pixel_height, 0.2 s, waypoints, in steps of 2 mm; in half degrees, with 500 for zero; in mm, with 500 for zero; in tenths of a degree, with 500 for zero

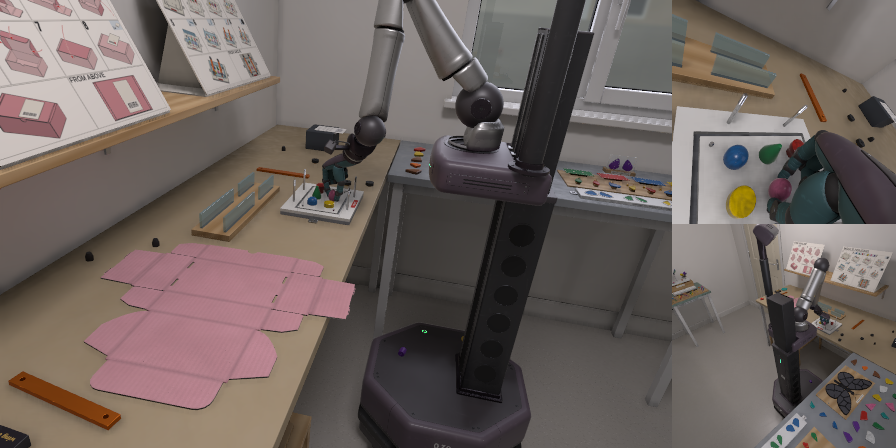R 26 478 1236, 1 100 0, -60 1 80, 11, tips 15 28 124, 15 63 125, 7 45 62, -10 42 56, -22 42 51. Base. Camera 1294, 3 42 91, 100 -7 0

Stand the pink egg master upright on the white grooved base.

R332193408500500500489t500503499i500497499m500500500r500501500l500500500 B500500500
